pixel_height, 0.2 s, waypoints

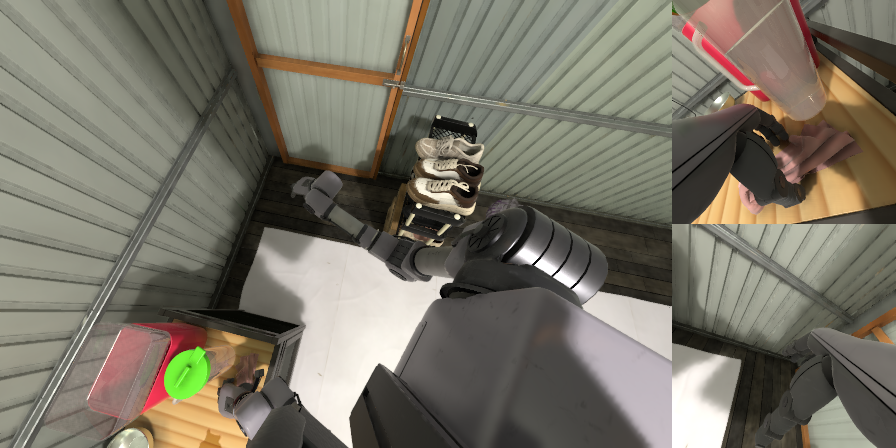R -120 794 407, 0 100 0, -82 0 57, 96, tips 15 -12 123, 26 105 124, 5 106 125, -16 106 122, -40 102 103. L -312 895 -228, 0 100 0, 100 0 -1, 66, tips 15 -6 124, 24 -88 126, 5 -88 125, -14 -87 122, -37 -88 109. Base. Head -55 69. Camera 912, 0 93 36, 100 0 0

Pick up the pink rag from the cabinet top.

R305200118 L243383011500501500501t500500500i500500500m500501500r500501500l500500500 B500500500
